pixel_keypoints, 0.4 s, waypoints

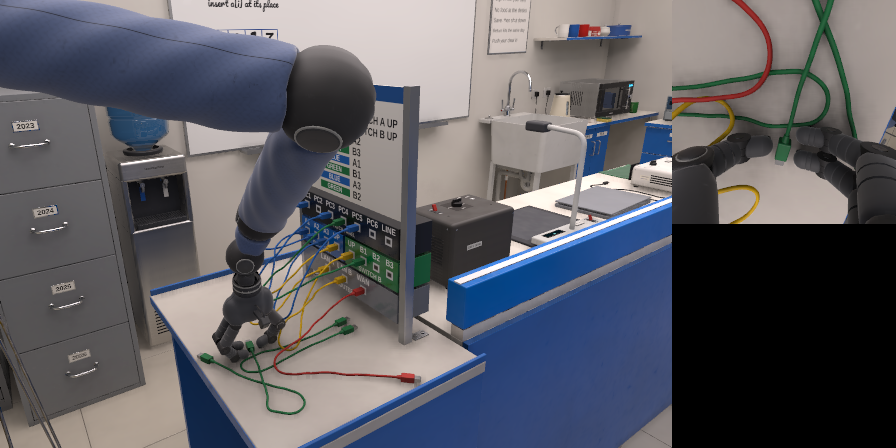R -194 286 1148, -4 84 54, -86 25 -46, 25, tips 0 -25 159, 15 23 160, -15 23 160. Base. Camera 1464, -2 -94 -34

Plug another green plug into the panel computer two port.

R409629498425682498403692500t500499500i500504502m500501500 B500500500
